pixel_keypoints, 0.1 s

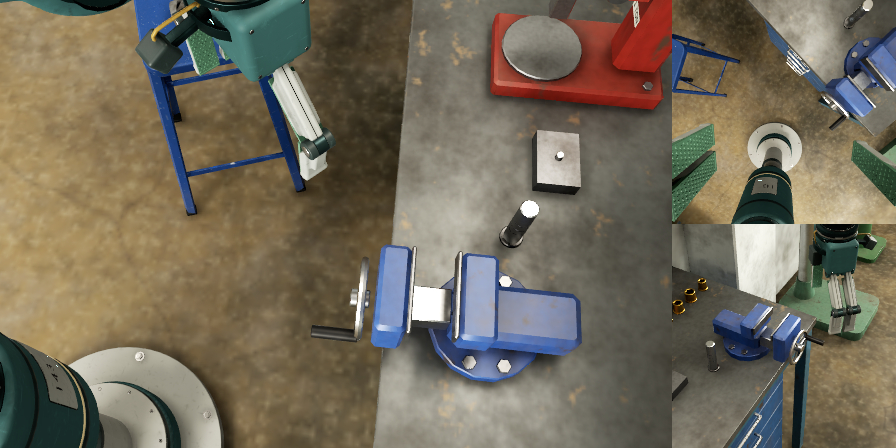R -76 -120 686, 0 39 92, 60 73 -31, 164. Camera 957, -1 -39 -92

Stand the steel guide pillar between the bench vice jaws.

R465229508437268500506409515
